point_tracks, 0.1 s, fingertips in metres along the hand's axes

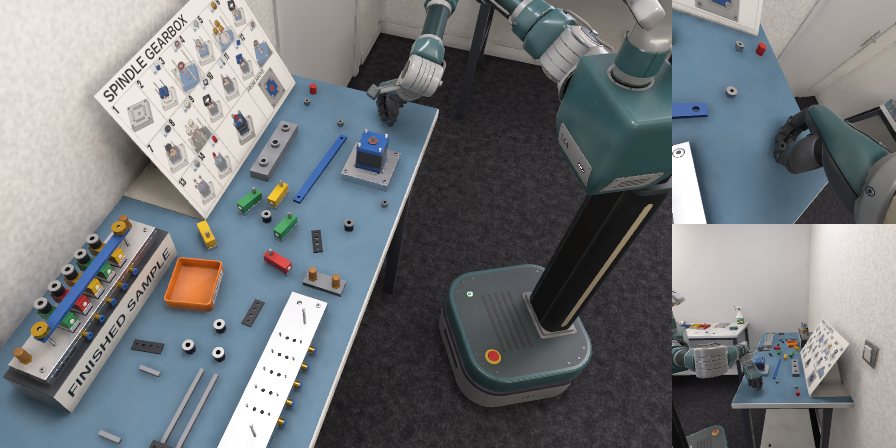R 131 -262 1341, 2 62 78, -35 -73 58, 8, tips 15 36 124, 24 60 125, 6 58 125, -10 40 61, -21 40 55. Base. Camera 915, 0 -61 -79
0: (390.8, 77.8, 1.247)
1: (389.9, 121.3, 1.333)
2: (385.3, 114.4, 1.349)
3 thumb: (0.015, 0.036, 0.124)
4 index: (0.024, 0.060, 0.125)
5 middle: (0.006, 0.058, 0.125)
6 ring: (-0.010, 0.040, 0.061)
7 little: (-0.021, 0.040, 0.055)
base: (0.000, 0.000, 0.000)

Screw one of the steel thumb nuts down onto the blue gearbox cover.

0: (390.8, 77.8, 1.247)
1: (389.3, 120.3, 1.335)
2: (386.0, 115.4, 1.347)
3 thumb: (0.015, 0.041, 0.122)
4 index: (0.023, 0.057, 0.124)
5 middle: (0.006, 0.056, 0.124)
6 ring: (-0.010, 0.041, 0.059)
7 little: (-0.021, 0.040, 0.053)
